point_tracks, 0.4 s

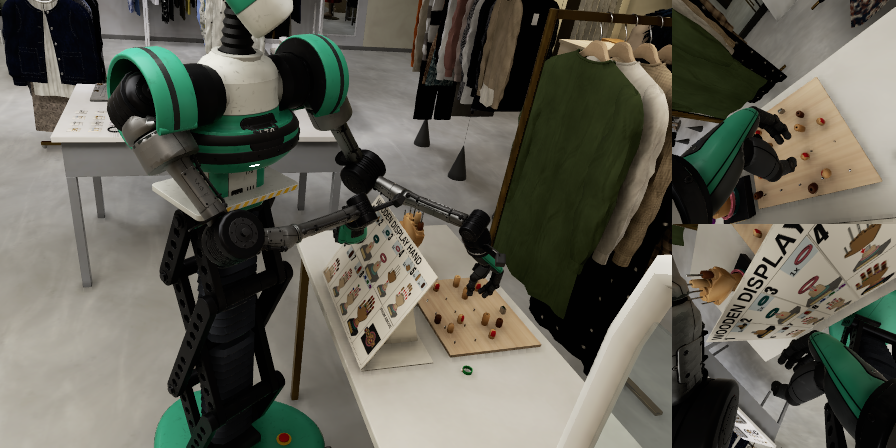R 29 -18 1446, -33 -38 87, 19 87 45, 28, tips 15 25 124, 21 69 125, 4 68 125, -12 69 122, -28 71 109. L 371 178 1430, -29 83 48, -88 -4 -47, 28, tips 15 -25 124, 24 -69 125, 6 -69 125, -10 -40 66, -21 -39 59. Base. Camera 937, 10 -87 -48
0: (362.7, 234.0, 1.342)
1: (344.3, 208.2, 1.435)
2: (347.6, 224.0, 1.457)
3: (0.015, 0.025, 0.124)
4: (0.021, 0.069, 0.125)
5: (0.004, 0.068, 0.125)
6: (-0.012, 0.069, 0.122)
7: (-0.028, 0.071, 0.109)
10: (496.2, 254.2, 1.372)
11: (469.2, 290.8, 1.418)
12: (483.2, 290.5, 1.441)
13: (0.015, -0.025, 0.124)
14: (0.024, -0.069, 0.125)
15: (0.006, -0.069, 0.125)
16: (-0.010, -0.040, 0.066)
17: (-0.021, -0.039, 0.059)
base: (0.000, 0.000, 0.000)

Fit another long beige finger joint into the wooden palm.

0: (362.6, 234.1, 1.342)
1: (344.2, 208.2, 1.435)
2: (347.5, 224.1, 1.457)
10: (503.6, 264.9, 1.386)
11: (482.9, 300.5, 1.448)
12: (496.2, 295.7, 1.469)
16: (-0.010, -0.040, 0.065)
17: (-0.021, -0.039, 0.060)
